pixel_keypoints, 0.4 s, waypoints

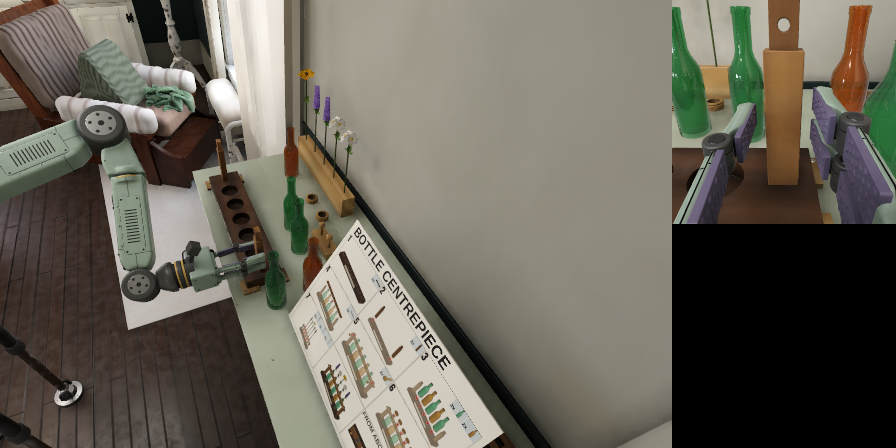R -193 71 892, 91 -25 34, 42 66 -63, 42. Base. Camera 781, 6 -71 -70

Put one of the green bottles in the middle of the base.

R350559480400528489408555487 B500500500
